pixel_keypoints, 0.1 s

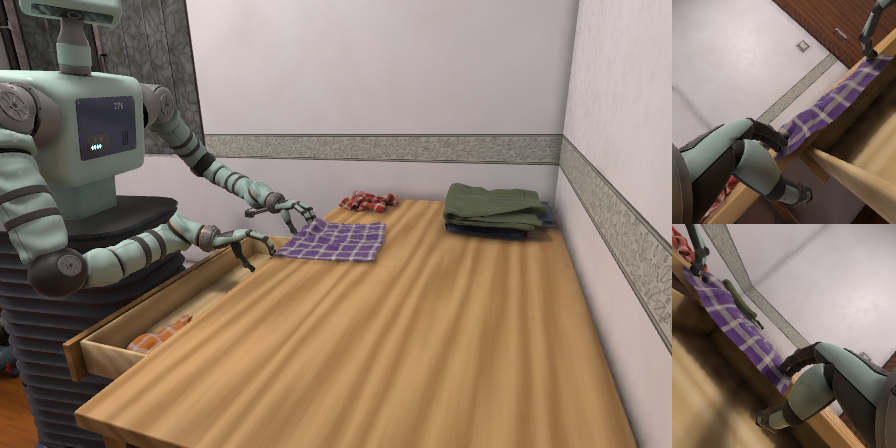R -179 84 1023, 67 73 14, 73 -61 -32, 58, tips 12 4 104, 18 74 105, 3 75 105. L -95 11 1235, 53 83 -16, -61 51 61, 59, tips 13 -4 105, 18 -74 105, 3 -76 105. Base. Camera 1160, -4 -95 -31

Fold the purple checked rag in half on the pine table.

R390497500415565499435538502t500502500i500498500m500496500 L445453500460513498473496503t500500500i500501500m500504500 B500500500
